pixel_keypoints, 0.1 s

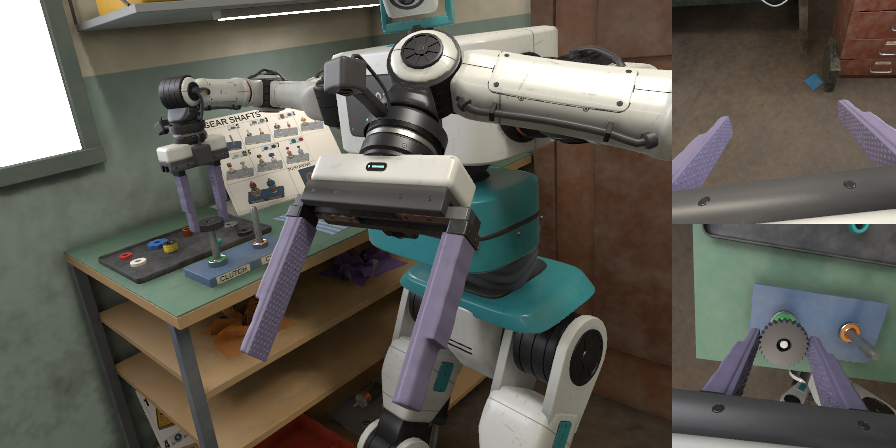R -260 -7 1118, 14 94 32, 72 -32 61, 58. L -7 101 396, -33 89 -31, -80 -9 60, 128. Base. Camera 429, -14 -94 -31

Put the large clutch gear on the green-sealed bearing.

R361412501358505503388489499 L540488500
